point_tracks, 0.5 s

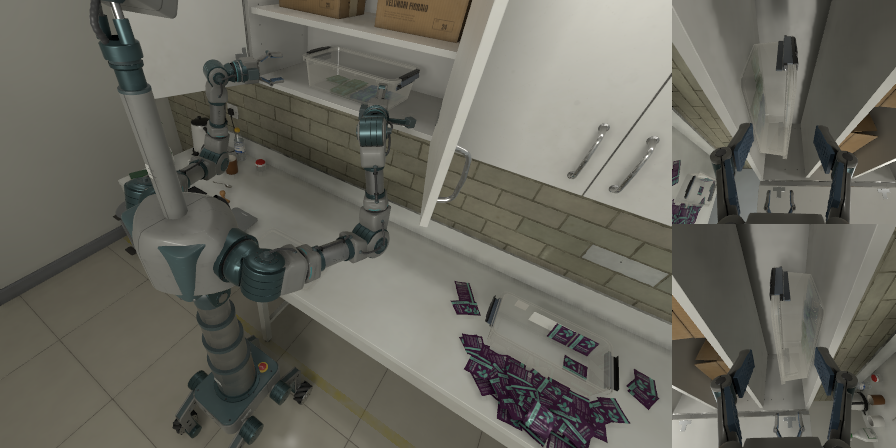R 132 -367 937, 19 -64 74, -8 74 66, 70. L -196 -545 1100, 87 -29 40, 7 -73 -67, 70. Base. Camera 1120, 7 -74 -67
0: (375.3, 115.2, 0.848)
1: (382.0, 83.8, 0.907)
2: (376.9, 114.2, 0.967)
10: (245.0, 69.9, 1.051)
11: (278.2, 52.4, 1.070)
12: (279.5, 80.1, 1.130)
base: (0.000, 0.000, 0.000)

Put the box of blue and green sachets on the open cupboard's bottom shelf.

done
